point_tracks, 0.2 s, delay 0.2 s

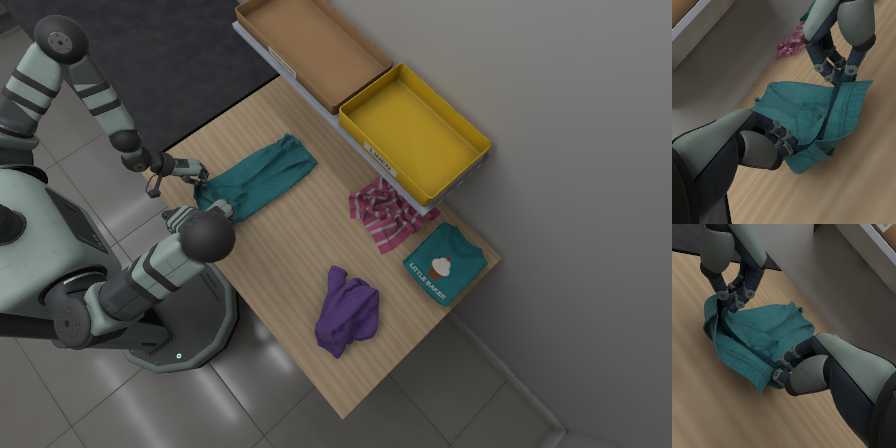R -334 -26 1117, -14 19 97, 62 -75 24, 0, tips 14 37 102, 17 49 105, 3 48 104, -11 43 102. L -406 -120 1145, 5 42 91, -92 38 -12, 0, tips 14 -41 101, 21 -46 105, 3 -47 105, -11 -45 100. Base. Camera 1963, 6 -32 -95
0: (213.7, 204.1, 1.001)
1: (218.1, 216.5, 1.115)
2: (222.9, 211.4, 1.119)
3: (0.014, 0.037, 0.102)
4: (0.017, 0.049, 0.105)
5: (0.003, 0.048, 0.104)
6: (-0.011, 0.043, 0.102)
10: (182.6, 159.8, 1.037)
11: (195.8, 183.9, 1.144)
12: (202.3, 181.5, 1.147)
13: (0.014, -0.041, 0.101)
14: (0.021, -0.046, 0.105)
15: (0.003, -0.047, 0.105)
16: (-0.011, -0.045, 0.100)
base: (0.000, 0.000, 0.000)

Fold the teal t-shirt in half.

0: (215.6, 199.4, 0.989)
1: (220.1, 212.4, 1.103)
2: (224.8, 207.2, 1.108)
3: (0.016, 0.059, 0.090)
4: (0.017, 0.031, 0.097)
5: (0.004, 0.040, 0.101)
10: (184.4, 154.9, 1.024)
11: (197.8, 179.5, 1.132)
12: (204.3, 177.0, 1.135)
13: (0.016, -0.059, 0.091)
14: (0.016, -0.030, 0.097)
15: (0.003, -0.040, 0.101)
16: (-0.010, -0.045, 0.100)
